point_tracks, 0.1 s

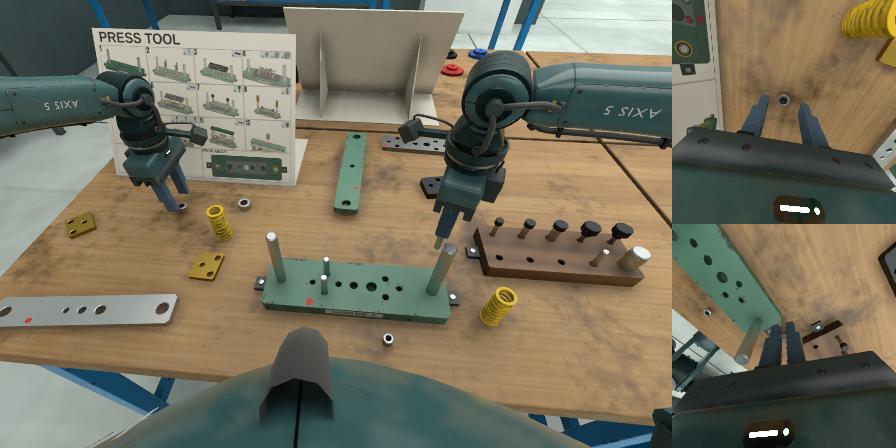R 166 3 477, 1 67 74, 41 -68 61, 8. L -319 -55 629, 0 67 74, -9 74 -67, 42. Base. Head -5 48. Camera 1322, 0 -67 -74
0: (468.6, 160.2, 0.388)
1: (442.2, 231.3, 0.468)
2: (446.0, 218.5, 0.486)
10: (149.9, 144.5, 0.540)
11: (169.1, 206.7, 0.608)
12: (182.4, 185.6, 0.650)
base: (0.000, 0.000, 0.000)
head: (-0.087, 0.837)

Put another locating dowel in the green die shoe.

0: (448.9, 164.9, 0.378)
1: (424.3, 234.2, 0.462)
2: (429.5, 225.7, 0.473)
10: (149.8, 144.5, 0.540)
11: (169.1, 206.7, 0.608)
12: (182.3, 185.6, 0.649)
